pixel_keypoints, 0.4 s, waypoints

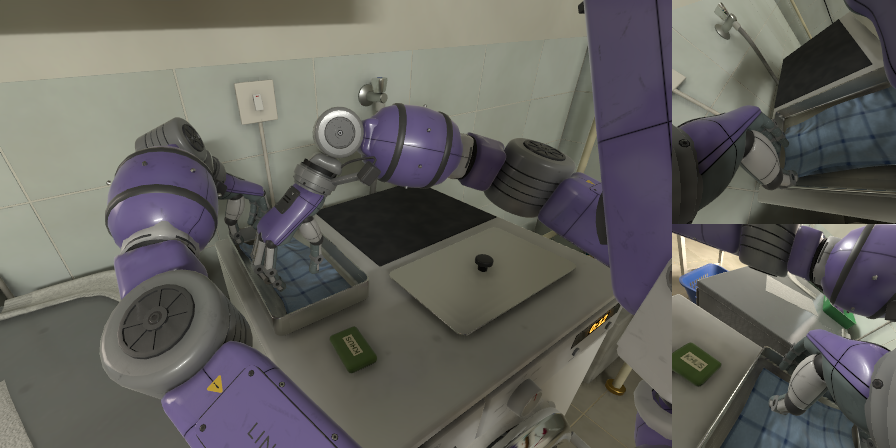R -62 78 506, 10 85 51, -86 33 -38, 43, tips 15 18 124, 21 76 125, 4 76 125, -13 77 121. L -167 15 630, -3 83 55, -55 45 -70, 38, tips 15 -20 124, 21 -73 125, 4 -74 125, -12 -74 121. Base. Camera 376, -5 -87 -49

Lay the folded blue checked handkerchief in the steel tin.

R448514536478593533441619531t500500500i500500500m500500500r500500500 L412458540409545541428527532t500500500i500500500m500500500 B500500500
